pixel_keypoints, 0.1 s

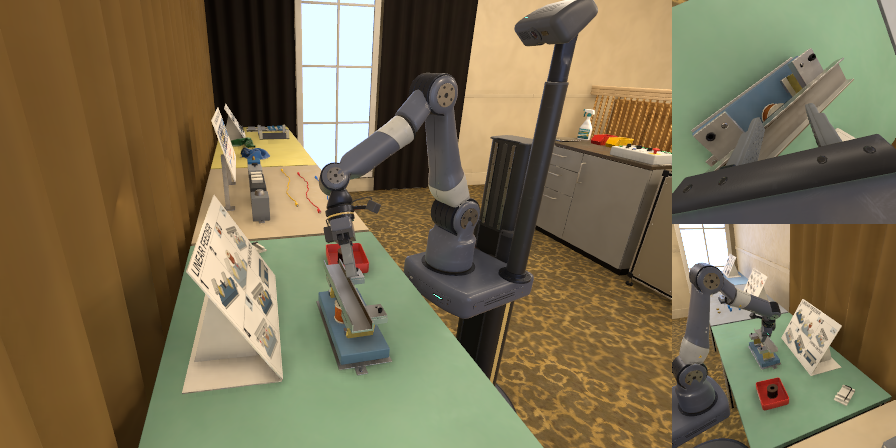R 36 111 896, 18 97 -14, -10 -13 -99, 55. Base. Camera 586, 2 -93 -38

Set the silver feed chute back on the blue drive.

R505493500510567509518567503 B500500500
